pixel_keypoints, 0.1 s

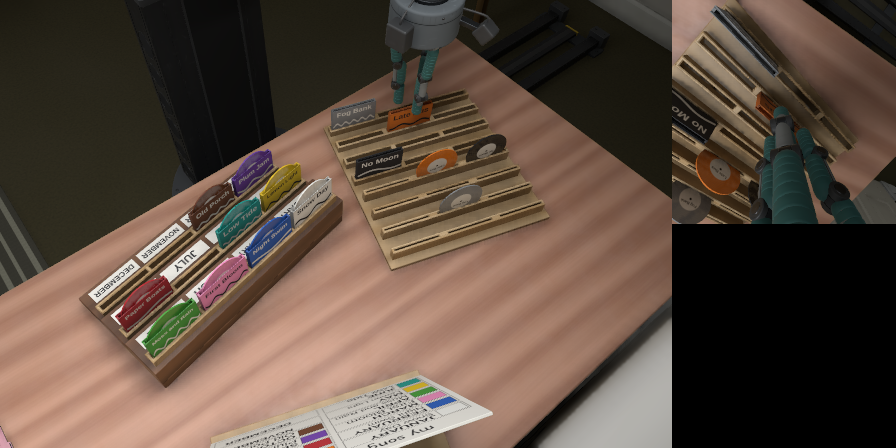R 122 -205 946, -1 54 84, -35 -79 50, 26. Base. Camera 764, 0 -54 -84

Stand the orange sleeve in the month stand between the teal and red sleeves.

R582234514 B500500500
